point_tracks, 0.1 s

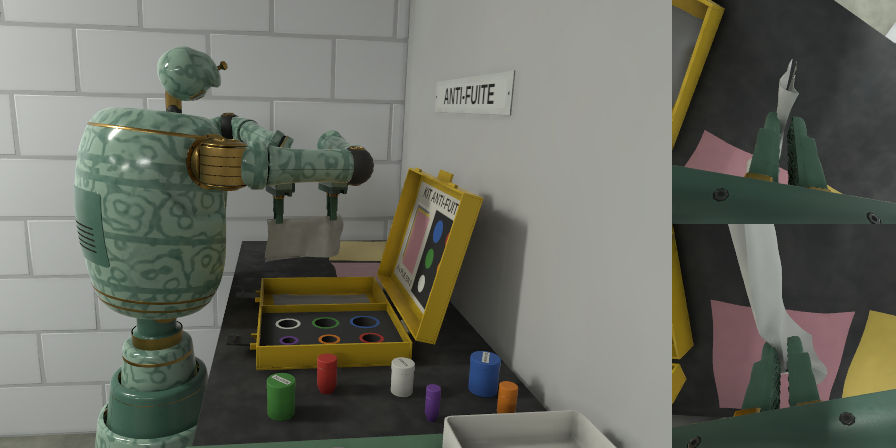R -13 -25 1548, -2 98 21, -40 -20 90, 8. L -167 -15 1484, -3 97 22, -39 -22 90, 8. Base. Camera 1328, 2 -97 -22
0: (331.5, 175.1, 1.523)
1: (332.7, 215.6, 1.535)
2: (329.0, 213.9, 1.561)
10: (277.6, 176.5, 1.457)
11: (275.9, 216.7, 1.496)
12: (278.7, 218.8, 1.471)
base: (0.000, 0.000, 0.000)

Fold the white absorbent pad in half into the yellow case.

0: (331.1, 174.9, 1.523)
1: (332.1, 215.3, 1.537)
2: (328.9, 213.8, 1.559)
10: (277.4, 176.3, 1.458)
11: (275.9, 216.6, 1.495)
12: (278.4, 218.4, 1.473)
base: (-0.020, -0.024, -0.111)
